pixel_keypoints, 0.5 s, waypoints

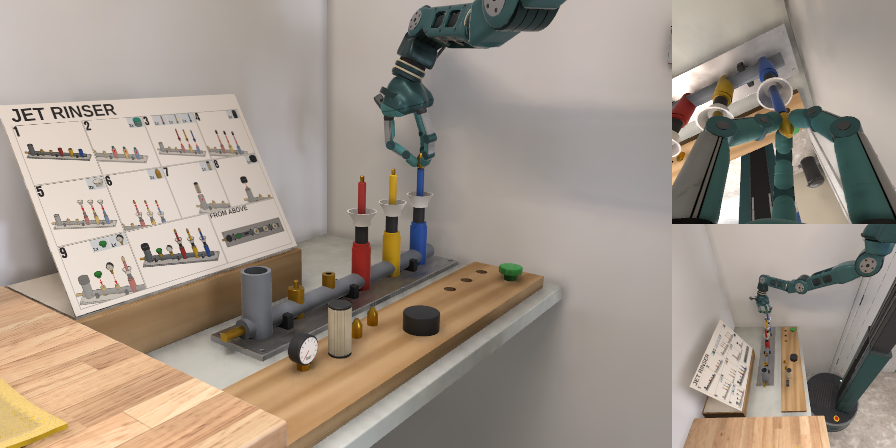R 162 -125 1228, 25 94 24, 97 -24 -7, 9, tips 0 -11 150, 12 7 151, -11 7 151. Base. Camera 382, 0 -97 -25

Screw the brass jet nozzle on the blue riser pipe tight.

R569310494574405497591397502t500496500i503502500m497501500 B500500500
